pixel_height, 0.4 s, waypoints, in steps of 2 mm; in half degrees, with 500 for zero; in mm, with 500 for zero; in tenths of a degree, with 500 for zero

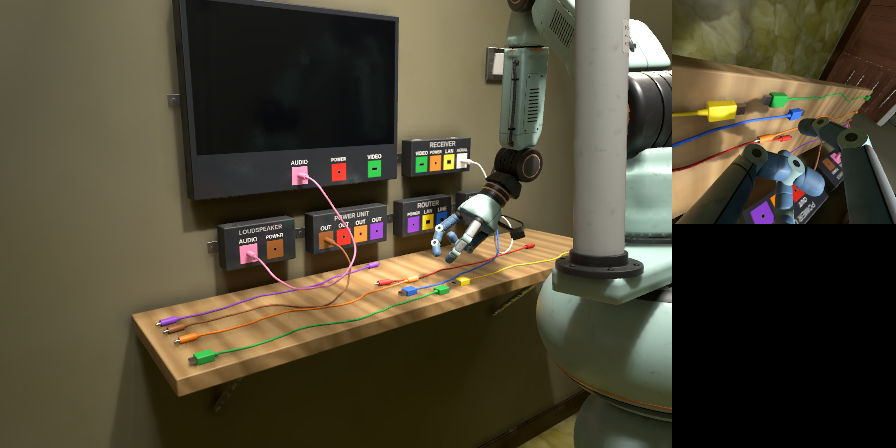R 233 301 1013, -61 75 -24, -70 -66 -27, 38, tips 0 28 103, 23 13 147, -23 13 147. Base. Camera 1171, 0 22 98, 100 1 0

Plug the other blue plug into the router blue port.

R417274419502476496500t500500499i500500500m500500500 B500500500
